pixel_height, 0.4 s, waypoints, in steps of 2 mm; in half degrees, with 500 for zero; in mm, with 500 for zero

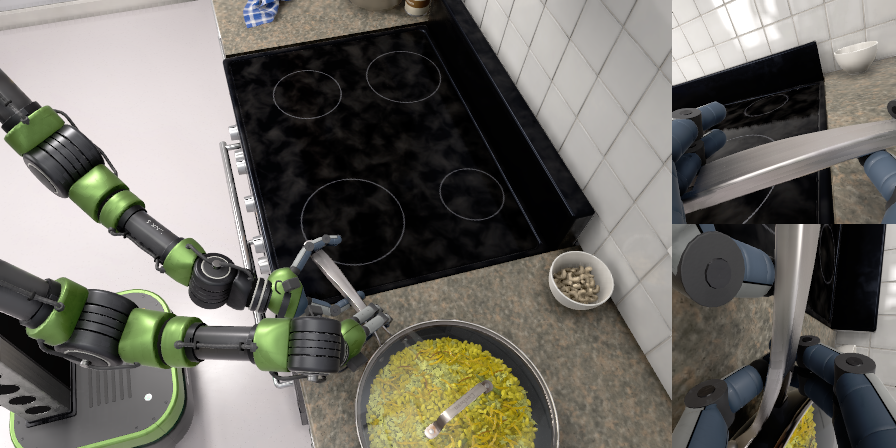R 84 926 406, 61 49 62, 38 -87 32, 0, tips 0 -3 144, 12 -2 143, -12 -2 143. L 19 895 491, 89 3 46, 41 39 -83, 92, tips 0 57 145, 12 -52 147, -12 -53 147. Camera 1901, 0 84 55, 100 -1 0

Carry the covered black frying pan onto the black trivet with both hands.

R379319484500500501501t500521486i500489494m500489493 L342265503497500497498t500497500i500499500
